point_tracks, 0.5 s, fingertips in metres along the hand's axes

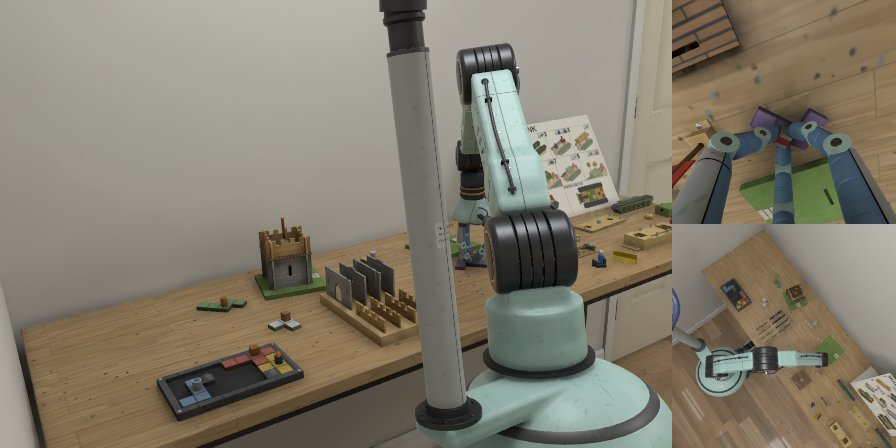R 336 76 1565, 6 95 32, -94 -5 33, 13, tips 0 -14 147, 13 7 149, -13 6 148. Base. Camera 607, -5 -95 -31
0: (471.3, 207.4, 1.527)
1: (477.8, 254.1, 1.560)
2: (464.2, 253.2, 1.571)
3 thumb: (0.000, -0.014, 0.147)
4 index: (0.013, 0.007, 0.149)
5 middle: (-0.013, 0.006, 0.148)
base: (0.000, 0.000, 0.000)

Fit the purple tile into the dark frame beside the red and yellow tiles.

0: (472.0, 183.2, 1.508)
1: (476.0, 230.8, 1.543)
2: (467.4, 230.4, 1.550)
3 thumb: (0.000, -0.008, 0.143)
4 index: (-0.001, 0.003, 0.142)
5 middle: (0.002, 0.003, 0.142)
